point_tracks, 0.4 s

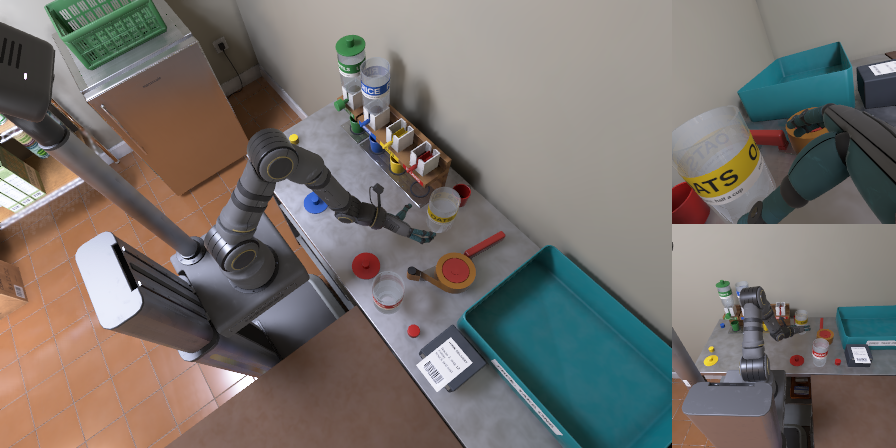R 241 -10 1060, 82 -22 53, 49 76 -44, 81, tips 13 -16 101, 18 95 101, 3 95 103. Base. Camera 1082, -12 -44 -89
0: (388.6, 229.4, 0.997)
1: (409.9, 206.5, 1.082)
2: (430.6, 233.3, 1.038)
3: (0.013, -0.016, 0.101)
4: (0.018, 0.095, 0.101)
5: (0.003, 0.095, 0.103)
base: (0.000, 0.000, 0.000)

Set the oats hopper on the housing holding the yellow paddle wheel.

0: (402.7, 222.4, 1.009)
1: (422.6, 200.7, 1.095)
2: (443.7, 226.8, 1.051)
3: (0.012, -0.016, 0.101)
